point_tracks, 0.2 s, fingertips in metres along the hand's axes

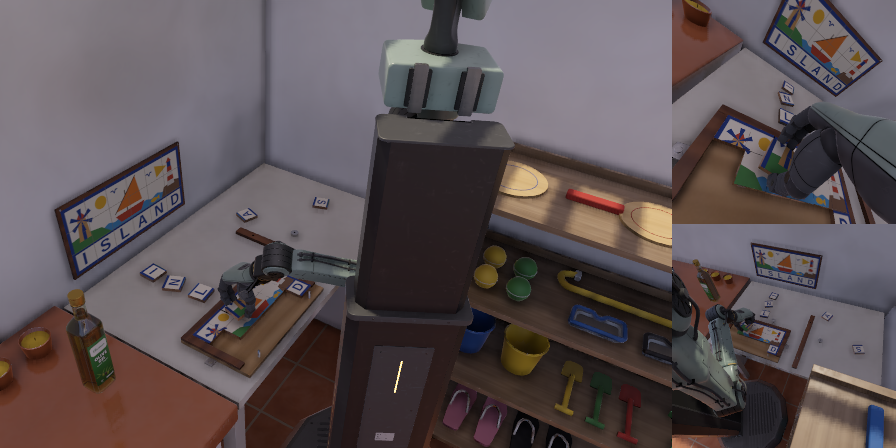R -263 221 1478, -8 79 60, -75 -45 49, 51, tips 20 21 148, 31 91 150, 8 91 149, -14 52 68. Base. Camera 1145, 8 -80 -59
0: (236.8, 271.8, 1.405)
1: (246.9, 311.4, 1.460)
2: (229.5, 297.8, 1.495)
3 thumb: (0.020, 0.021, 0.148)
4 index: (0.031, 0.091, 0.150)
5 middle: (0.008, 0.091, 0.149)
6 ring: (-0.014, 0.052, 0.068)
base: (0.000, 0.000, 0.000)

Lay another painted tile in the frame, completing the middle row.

0: (232.6, 289.4, 1.367)
1: (242.1, 327.4, 1.427)
2: (225.9, 317.7, 1.449)
3 thumb: (0.021, 0.034, 0.147)
4 index: (0.030, 0.084, 0.149)
5 middle: (0.008, 0.084, 0.148)
6 ring: (-0.014, 0.051, 0.068)
